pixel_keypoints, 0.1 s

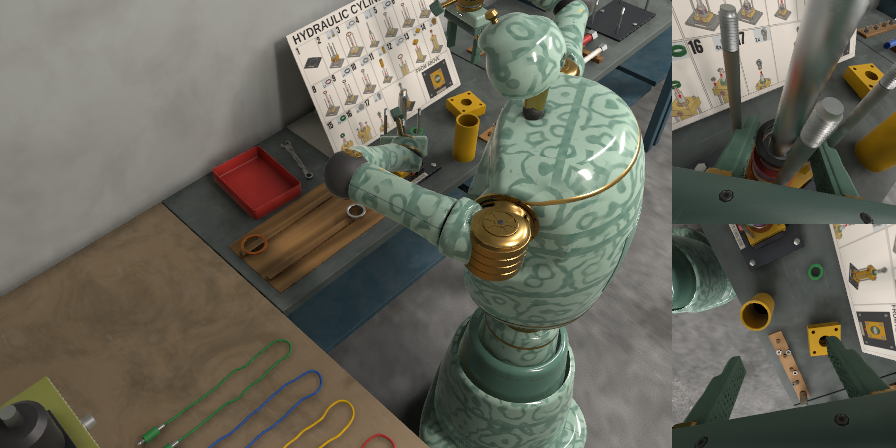R 311 -425 1710, 3 68 73, -55 -60 58, 80. L 166 -217 1774, 4 -30 95, 100 1 -4, 48. Base. Camera 1271, -4 -68 -73

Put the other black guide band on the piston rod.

R631174500 L566387502575373502553373501 B500500500
